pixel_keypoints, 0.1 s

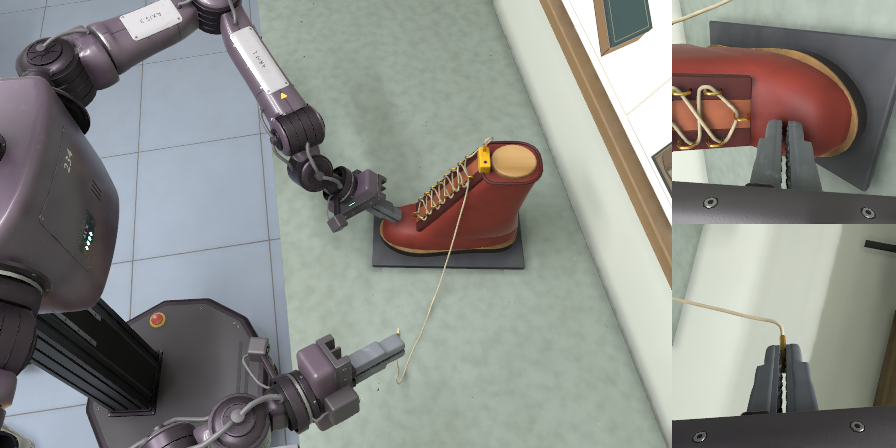R 71 154 753, 85 -37 36, -5 -76 -65, 3. L 112 -19 1184, 76 37 53, -64 35 68, 3. Base. Camera 1103, -8 -51 -86

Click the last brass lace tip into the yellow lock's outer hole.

R497706538572655544575642547 L510444494551485496562477492 B500500500
